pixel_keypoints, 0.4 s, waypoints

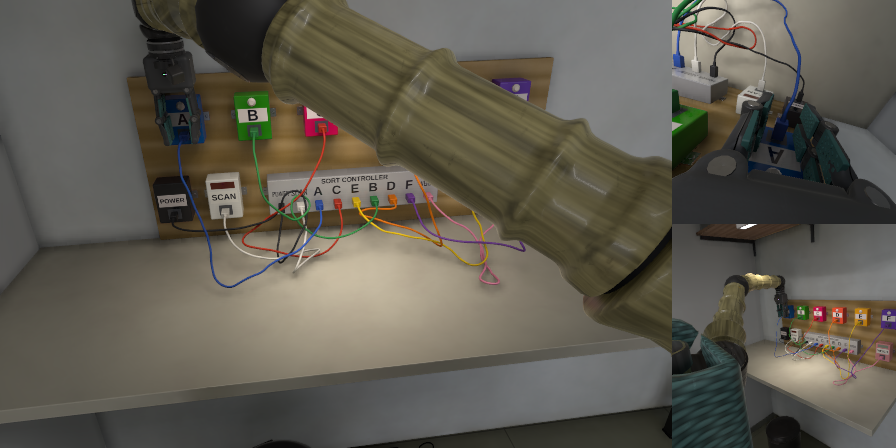R -304 -181 955, 2 87 49, -99 8 -11, 38. Base. Camera 527, -3 -90 -44

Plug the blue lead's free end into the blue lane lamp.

R333266496362358496329361496 B500500500
